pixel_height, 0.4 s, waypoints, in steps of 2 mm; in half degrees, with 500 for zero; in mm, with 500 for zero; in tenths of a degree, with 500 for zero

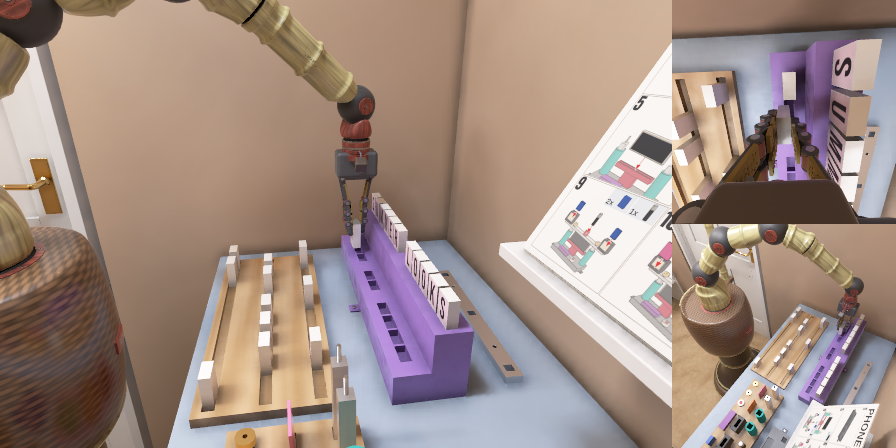R 39 376 916, -1 100 -1, 99 1 13, 17. Base. Camera 1303, -1 38 93, 100 2 0

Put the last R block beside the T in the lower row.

R358227457501500499495 B500500500
